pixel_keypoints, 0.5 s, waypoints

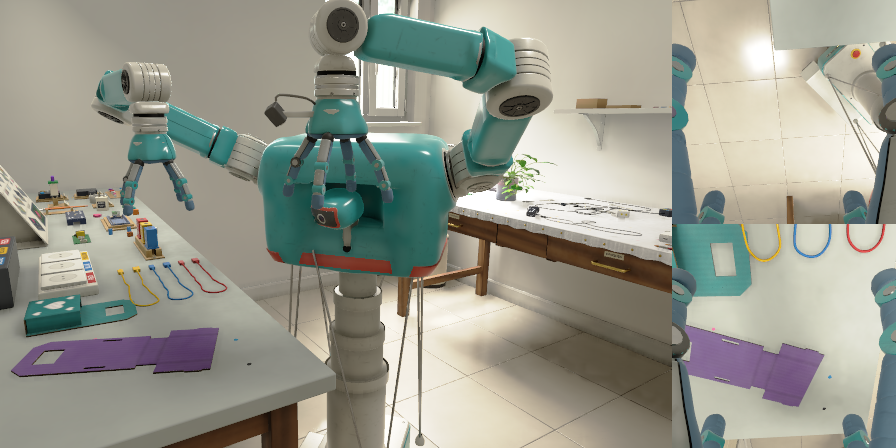R -334 -40 887, 0 97 22, 95 7 -31, 126, tips 0 -73 123, 72 0 123, 0 72 123, -72 0 123. L 0 -45 668, 0 97 22, -95 -8 31, 126, tips 0 73 123, 73 0 123, 0 -73 123, -73 0 123. Base. Camera 375, 0 -98 -22

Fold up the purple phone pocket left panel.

R314369501 L499320500 B507512342
